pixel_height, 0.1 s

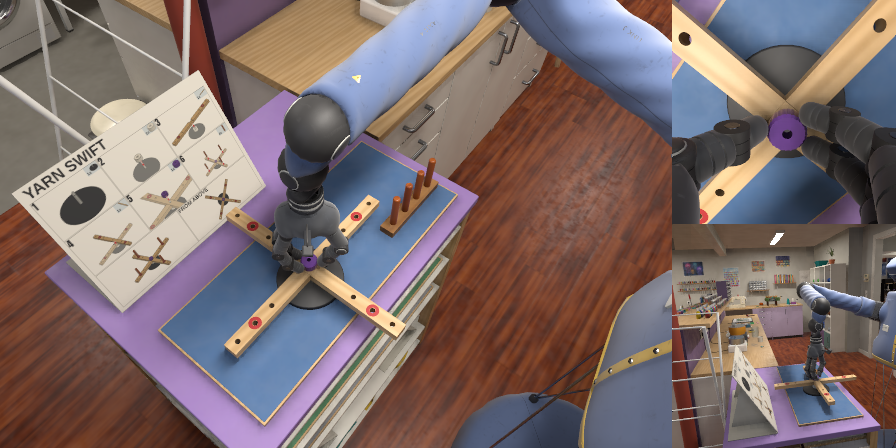R -48 812 503, 0 100 0, -100 0 1, 26, tips 0 -25 176, 15 21 178, -15 26 178. Camera 908, 0 81 59, 100 0 0

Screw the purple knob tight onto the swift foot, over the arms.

R309258094500499500508t500495500i500506500m500505500
